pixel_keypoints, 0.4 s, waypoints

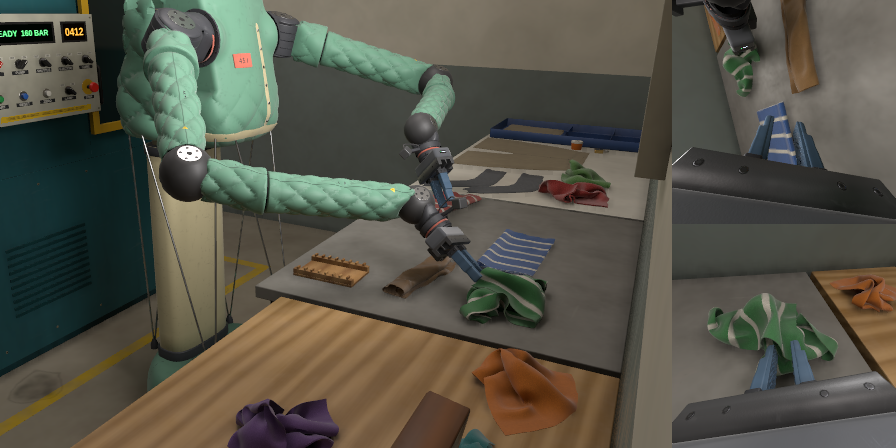R 300 108 1357, 59 72 -36, -53 0 -85, 20. L 277 -61 1613, 26 90 -34, -33 41 85, 29. Base. Camera 1393, 2 -95 -32

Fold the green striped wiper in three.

R604515498 L593401500 B500500500
